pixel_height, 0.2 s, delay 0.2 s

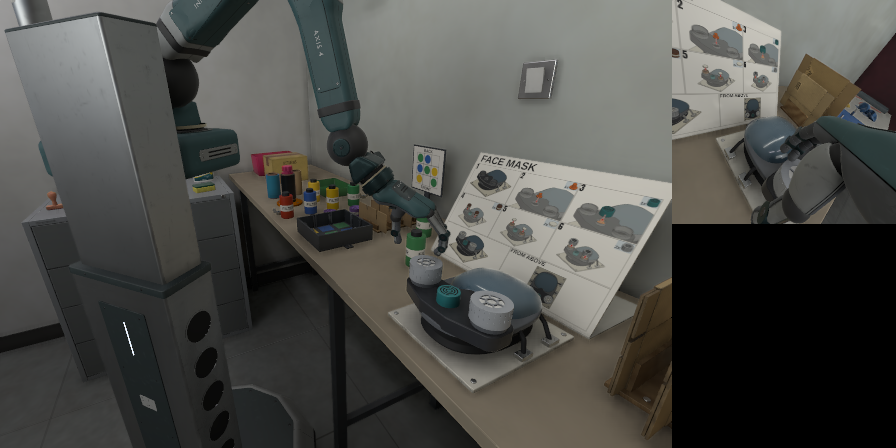R 157 275 612, 19 97 18, 81 -5 -59, 73, tips 15 2 125, 22 91 126, 4 89 126. Base. Camera 420, -1 36 93, 100 3 0

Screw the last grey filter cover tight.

R420244143478474507501i500500500m500502500 B500500500
